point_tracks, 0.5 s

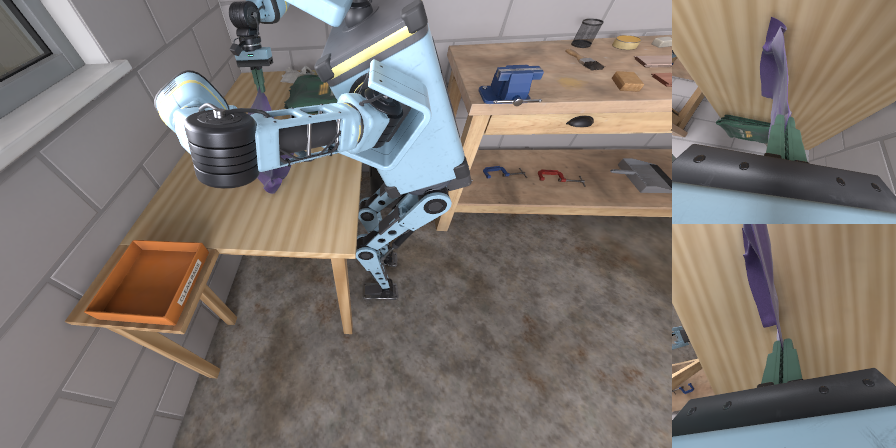R -265 -479 990, 6 76 65, -99 -4 14, 2. L -295 -271 832, 14 7 99, -99 -4 14, 2. Base. Camera 1481, -8 -63 -77
0: (251.2, 48.1, 0.912)
1: (262.9, 87.4, 0.989)
2: (257.0, 87.6, 0.992)
10: (212.8, 113.3, 0.713)
11: (232.3, 131.7, 0.833)
12: (239.2, 131.6, 0.830)
base: (0.000, 0.000, 0.000)

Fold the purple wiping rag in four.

0: (235.6, 64.3, 0.960)
1: (247.0, 100.7, 1.037)
2: (241.7, 100.7, 1.039)
10: (195.3, 129.9, 0.759)
11: (215.5, 145.3, 0.879)
12: (221.5, 145.5, 0.877)
